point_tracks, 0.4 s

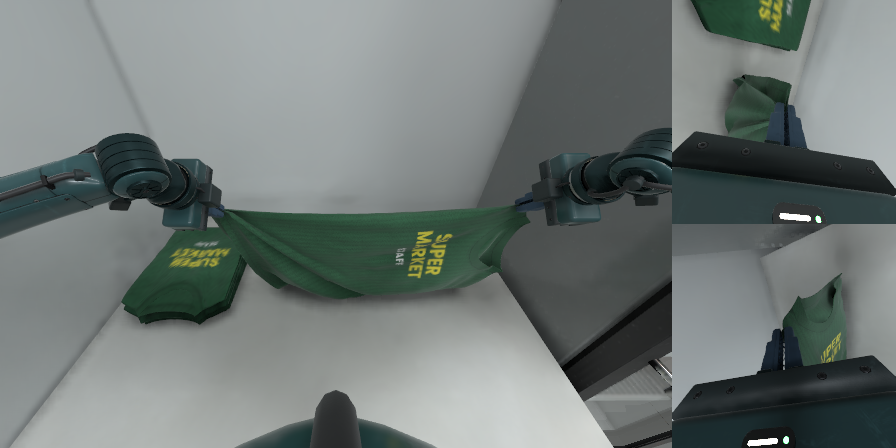R 379 -39 505, 0 17 99, 0 99 -17, 4. L -241 -28 506, 0 20 98, 0 -98 20, 3. Base. Head 0 38. Camera 1433, 0 -79 -62
0: (581.1, 184.8, 0.387)
1: (522.5, 197.8, 0.507)
2: (524.0, 209.5, 0.503)
10: (179.3, 189.9, 0.389)
11: (216.2, 203.8, 0.509)
12: (215.1, 214.9, 0.504)
base: (0.000, 0.000, 0.000)
head: (-0.001, 0.666)

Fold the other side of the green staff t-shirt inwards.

0: (581.1, 184.7, 0.387)
1: (522.5, 197.2, 0.507)
2: (524.1, 210.0, 0.503)
10: (179.4, 189.3, 0.389)
11: (216.2, 204.4, 0.509)
12: (215.2, 213.9, 0.505)
